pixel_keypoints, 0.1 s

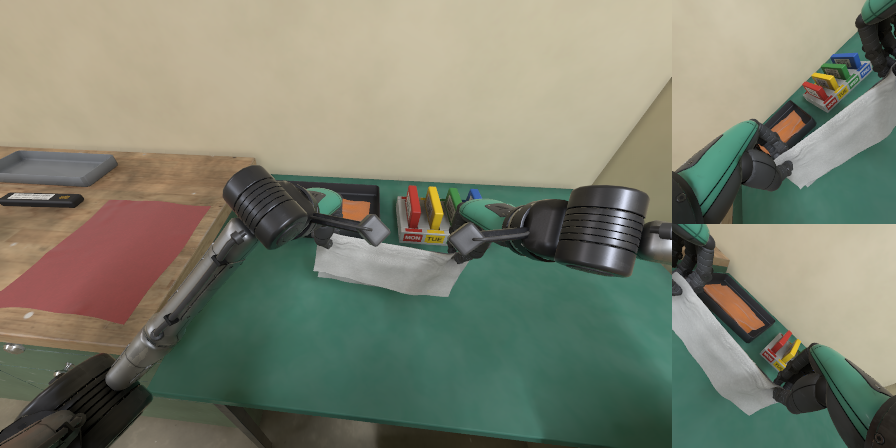R 202 45 453, 0 62 79, -8 -79 61, 0, tips 16 37 125, 22 52 126, 3 51 126, -12 47 122, -27 49 109. L -13 28 471, 5 62 78, -29 76 -58, 0, tips 16 -43 122, 21 -58 125, 4 -58 124, -13 -55 121, -28 -56 110. Base. Head 6 38. Camera 1352, -1 -74 -67

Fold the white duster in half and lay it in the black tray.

R621439542597518544594504541t502520492i498488495m501495498r500500500l499500500 L460424540471501545473491536t501490496i500508497m500502499r500500500l500500500 B500500500 E500499
